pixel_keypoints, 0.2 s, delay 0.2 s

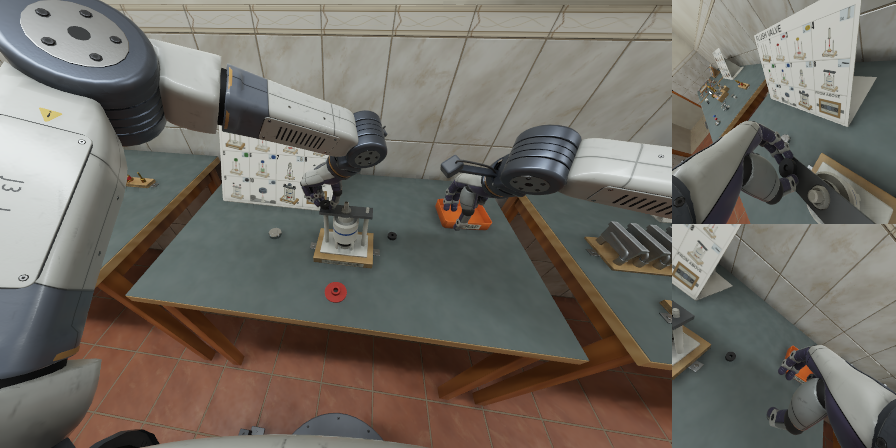R 274 -20 517, 0 71 70, 13 -70 71, 49, tips 15 15 124, 24 79 125, 6 79 125, -10 40 66, -22 39 59. L -28 -55 571, 1 71 71, 82 40 -41, 21, tips 16 -27 124, 24 -62 125, 6 -62 125, -10 -43 56, -22 -42 51. Base. Head 3 45. Camera 542, 0 -71 -71

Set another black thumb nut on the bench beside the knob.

R641417497621503493613470503t500500500i500500500m500501500r500500500l501500500 L486404496498466517479469476t501501500i500498500m500498500r500500500l500500500 B500500500 E499500
